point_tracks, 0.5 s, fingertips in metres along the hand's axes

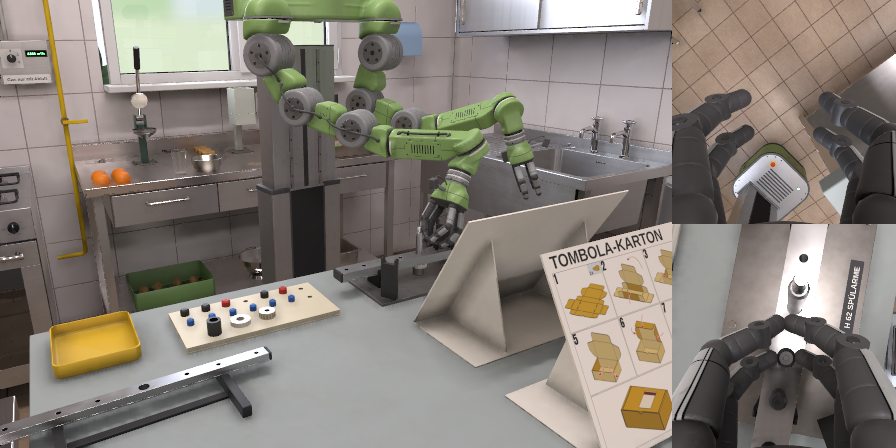R 244 39 1372, -37 93 -4, -63 -22 74, 0, tips 18 -6 146, 18 7 146, -18 17 147, -18 -14 146. L 577 -102 1641, 35 91 23, -18 30 -94, 57, tips 18 37 146, 18 -36 147, -18 -36 147, -18 37 147. Base. Camera 554, -1 -95 -31
0: (450.5, 194.2, 1.376)
1: (436.2, 239.8, 1.364)
2: (430.0, 237.9, 1.379)
3 thumb: (0.018, -0.006, 0.146)
4 index: (0.018, 0.007, 0.146)
5 middle: (-0.018, 0.017, 0.147)
6 ring: (-0.018, -0.014, 0.146)
10: (517.8, 150.8, 1.614)
11: (530.7, 191.9, 1.605)
12: (526.8, 185.6, 1.677)
13 thumb: (0.018, 0.037, 0.146)
14 index: (0.018, -0.036, 0.147)
15 middle: (-0.018, -0.036, 0.147)
16 ring: (-0.018, 0.037, 0.147)
base: (0.000, 0.000, 0.000)

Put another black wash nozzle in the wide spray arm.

0: (451.1, 195.1, 1.376)
1: (436.7, 240.7, 1.364)
2: (430.6, 238.7, 1.379)
3 thumb: (0.018, -0.004, 0.145)
4 index: (0.018, 0.004, 0.144)
5 middle: (-0.018, 0.011, 0.145)
6 ring: (-0.018, -0.008, 0.144)
10: (518.0, 150.9, 1.613)
11: (530.9, 192.0, 1.605)
12: (526.9, 185.6, 1.677)
